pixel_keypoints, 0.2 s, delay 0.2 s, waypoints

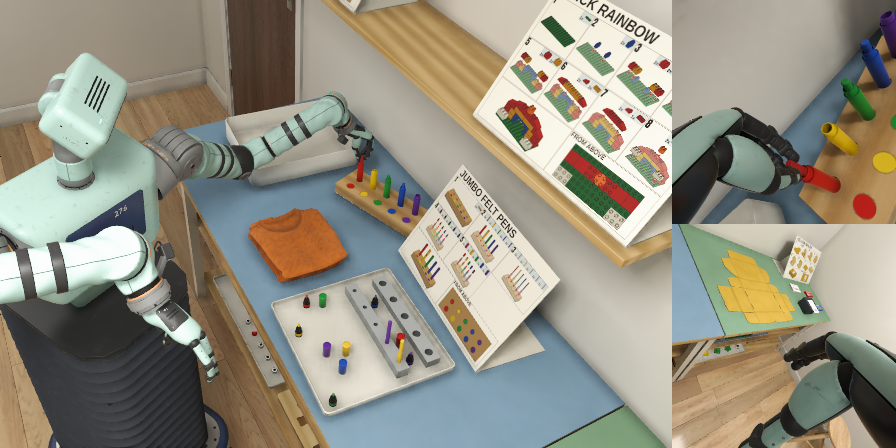R -230 209 1058, -5 74 67, 81 42 -41, 81, tips 13 -10 103, 18 89 104, 3 90 105. L 72 -195 1932, -4 74 67, -90 26 -35, 0, tips 11 -34 104, 19 -50 105, 3 -42 102. Base. Camera 2064, 5 -74 -67

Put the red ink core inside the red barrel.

R346622500331673500377720500 L527349504520403504526401504t501497499i500503499m500499500
